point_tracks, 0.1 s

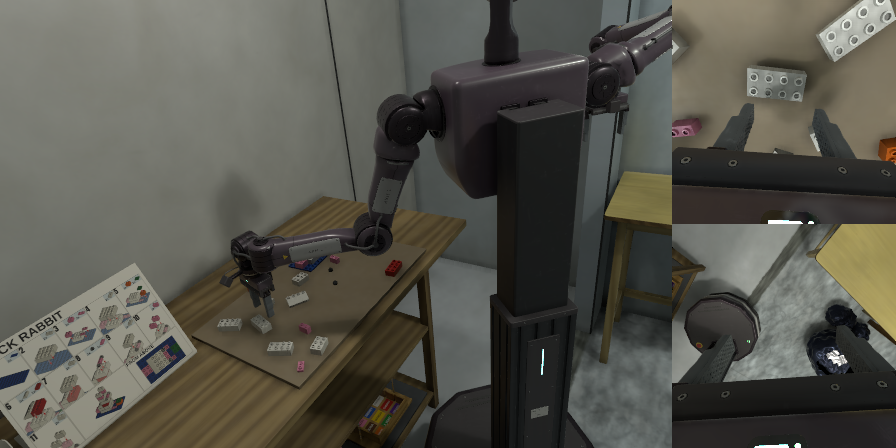R 843 -286 1496, 15 88 46, 98 -20 6, 110. L -209 241 1365, 15 88 46, -64 -27 72, 63. Base. Camera 864, -15 -88 -46
0: (605.7, 94.6, 1.441)
1: (582.2, 136.5, 1.491)
2: (620.9, 128.7, 1.500)
10: (252.9, 272.1, 1.309)
11: (255.0, 301.0, 1.394)
12: (270.3, 312.3, 1.335)
base: (0.000, 0.000, 0.000)

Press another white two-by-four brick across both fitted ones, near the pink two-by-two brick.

0: (605.7, 94.6, 1.441)
1: (582.3, 136.6, 1.492)
2: (621.0, 128.7, 1.500)
10: (249.0, 277.2, 1.297)
11: (251.6, 306.0, 1.382)
12: (266.5, 317.9, 1.321)
